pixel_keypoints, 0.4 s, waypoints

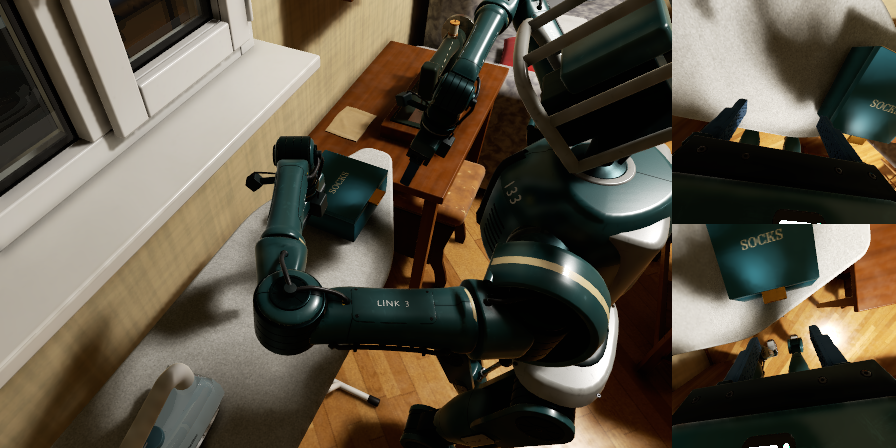R 164 -118 1058, -23 56 80, 45 -66 59, 68. L -59 13 983, 4 61 79, 38 -74 55, 98. Base. Camera 1762, 0 -67 -74

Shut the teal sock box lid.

done
